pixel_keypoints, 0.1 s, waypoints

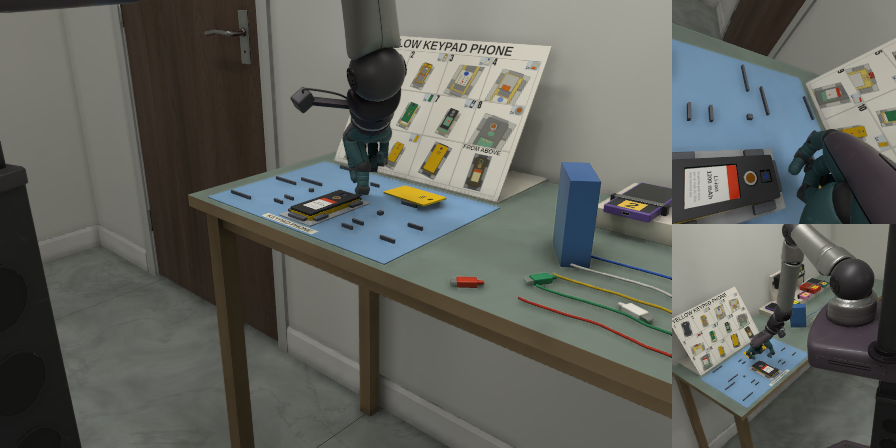R 35 -56 1046, 3 92 39, -10 -38 92, 33, tips 16 14 109, 15 80 110, 7 43 74, -10 40 66, -22 39 60. Base. Camera 366, -2 -93 -37

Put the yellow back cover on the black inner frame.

R548339515544452520555438509t500500500i500500500m500500500r500500500l500500500 B501500500
